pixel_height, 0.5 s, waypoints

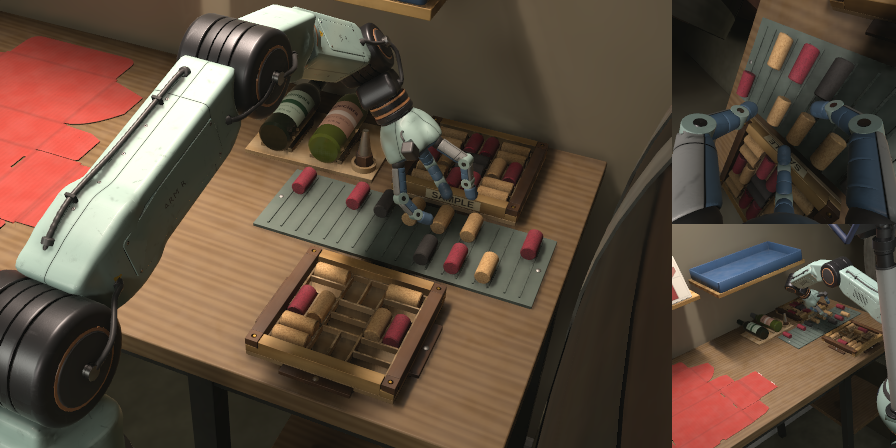R 192 849 1126, 55 78 -31, -69 63 36, 68, tips 0 -42 146, 36 21 146, -36 21 146. Base. Camera 915, 2 62 78, 100 -3 0

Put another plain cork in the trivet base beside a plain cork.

R449195065501490497501t500500500i500500500m500500500 B500500500
